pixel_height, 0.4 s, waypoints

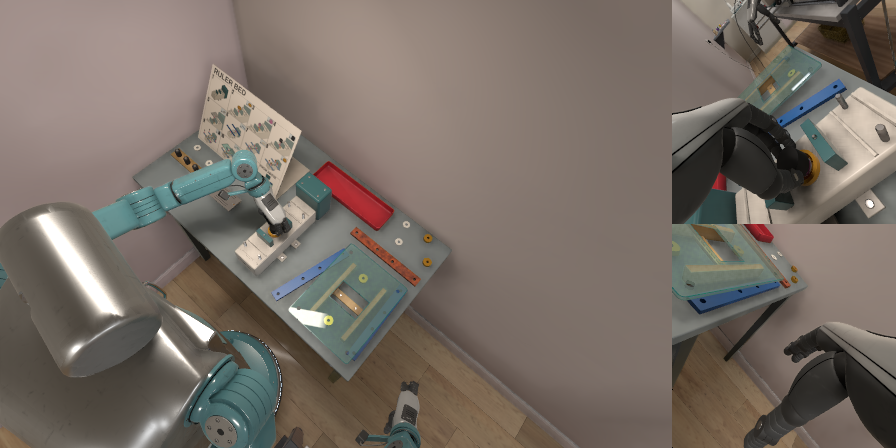R 230 1047 -1, 0 100 0, 49 0 87, 96, tips 15 -12 123, 21 106 124, 4 106 125. L -114 1016 486, 0 100 0, -75 0 66, 23, tips 14 -27 124, 23 -65 125, 4 -65 125. Base. Camera 1120, 6 90 44, 100 -7 0

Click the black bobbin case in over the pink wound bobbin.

R396406073 L273226100500500500485t505467486i497519493m501516493 B500500500
